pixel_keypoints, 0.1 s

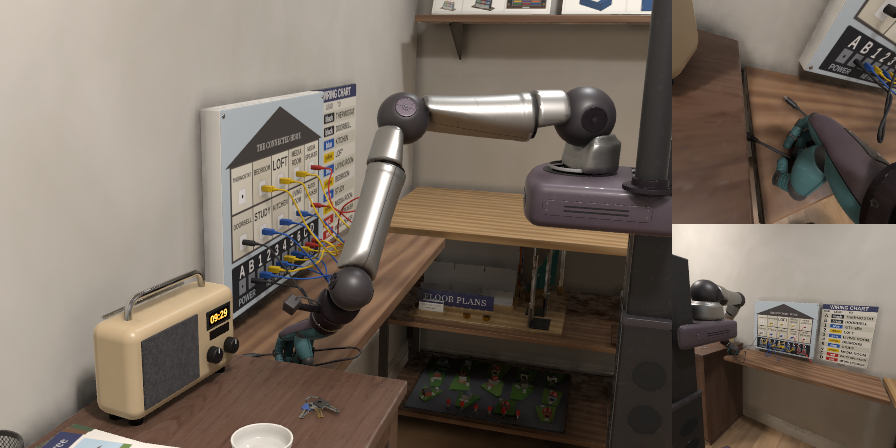R -89 292 1453, -18 98 11, -59 -19 78, 6, tips 17 32 106, 18 63 108, 6 43 74, -10 40 66, -21 39 59. Base. Camera 624, 1 -97 -24

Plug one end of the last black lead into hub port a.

R463639500455733502449727498t500504500i500495500m500500500r500500500l500500500 B500500500
